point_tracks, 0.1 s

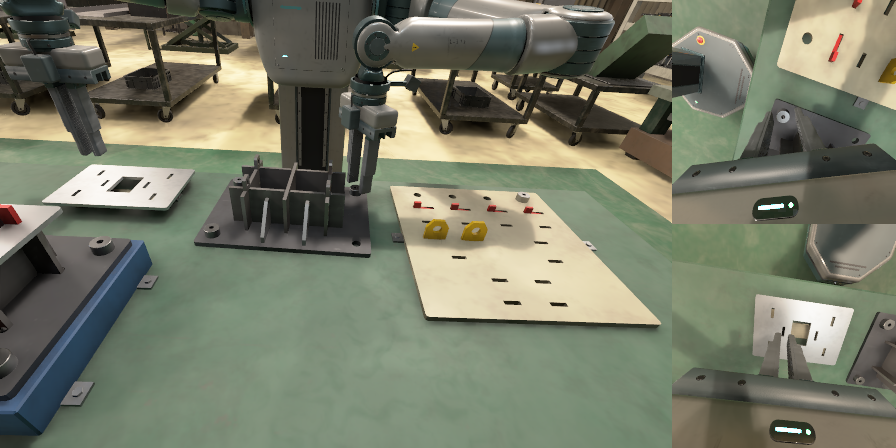R -450 -141 594, -5 80 60, 100 4 3, 13. L 48 -89 679, -6 80 60, 46 55 -69, 40. Camera 358, 6 -80 -60
0: (61.8, 76.6, 0.522)
1: (82.1, 145.9, 0.593)
2: (100.1, 146.8, 0.594)
10: (364.3, 124.9, 0.607)
11: (365.3, 187.5, 0.658)
12: (350.8, 174.4, 0.700)

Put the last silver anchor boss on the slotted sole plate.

0: (62.0, 76.6, 0.522)
1: (82.2, 145.9, 0.593)
2: (100.3, 146.8, 0.594)
10: (394.5, 116.7, 0.600)
11: (393.5, 181.3, 0.648)
12: (376.7, 167.2, 0.694)
